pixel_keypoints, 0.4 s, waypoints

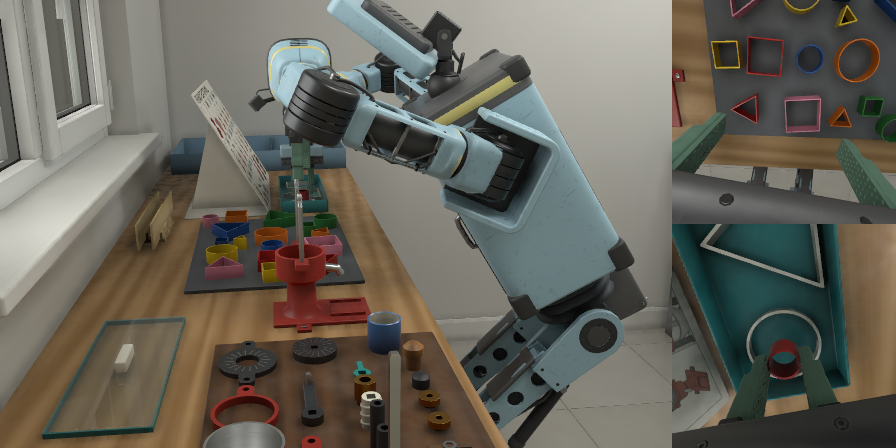R -88 -91 1874, 2 96 28, 99 -5 10, 30. L -69 -112 1404, 2 96 28, 7 -28 96, 110. Base. Camera 1328, -2 -96 -28

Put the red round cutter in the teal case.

R465392504459458504475457503 L463326500
